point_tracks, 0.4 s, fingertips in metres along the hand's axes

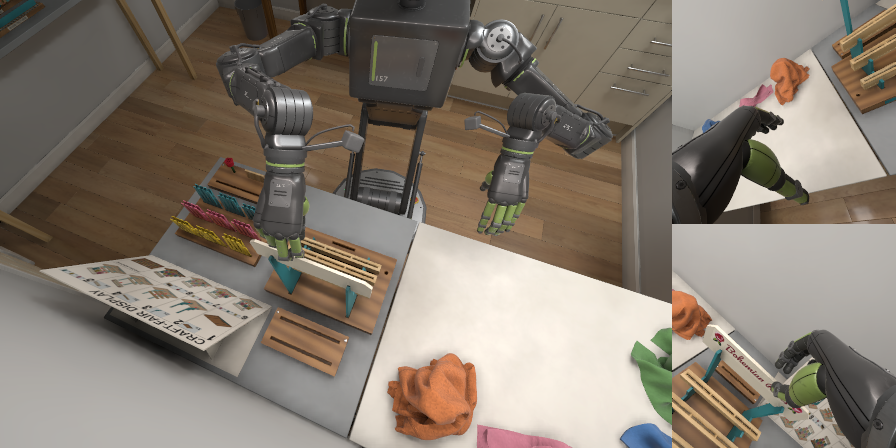R -68 34 557, 4 56 83, -17 82 -54, 19, tips 15 30 125, 23 64 126, 6 64 125, -10 40 66, -21 39 60. L 348 -38 731, 3 46 89, 21 -87 45, 96, tips 15 12 123, 21 -106 124, 4 -106 125, -13 -107 122, -28 -104 102. Base. Camera 876, -3 -47 -88
0: (285.7, 200.6, 0.457)
1: (299.6, 232.8, 0.567)
2: (294.5, 251.3, 0.546)
3 thumb: (0.015, 0.030, 0.125)
4 index: (0.023, 0.064, 0.126)
5 middle: (0.006, 0.064, 0.125)
6 ring: (-0.010, 0.040, 0.066)
7 little: (-0.021, 0.039, 0.060)
10: (506.0, 176.3, 0.625)
11: (482.8, 186.6, 0.757)
12: (482.9, 228.3, 0.705)
13 thumb: (0.015, 0.012, 0.123)
14 index: (0.021, -0.106, 0.124)
15 middle: (0.004, -0.106, 0.125)
16 ring: (-0.013, -0.107, 0.122)
17 little: (-0.028, -0.104, 0.102)
base: (0.000, 0.000, 0.000)

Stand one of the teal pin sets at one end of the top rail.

0: (266.6, 169.3, 0.508)
1: (273.2, 208.1, 0.614)
2: (272.8, 223.6, 0.591)
5 middle: (0.006, 0.064, 0.126)
10: (505.1, 175.9, 0.625)
11: (482.1, 186.2, 0.757)
12: (482.1, 227.9, 0.705)
